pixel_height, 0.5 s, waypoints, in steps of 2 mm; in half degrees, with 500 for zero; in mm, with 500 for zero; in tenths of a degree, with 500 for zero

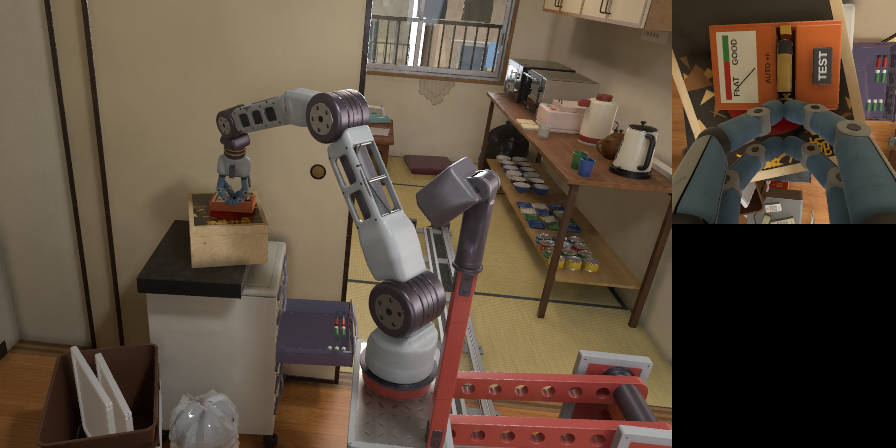R -259 602 1493, -7 96 27, 100 7 3, 0, tips 18 -6 146, 18 6 146, -18 5 146, -18 -7 146. Base. Camera 1469, 3 41 91, 100 -7 0

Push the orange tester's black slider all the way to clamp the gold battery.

R233197430t500502498i500497499m500495498r500504498 B500500500
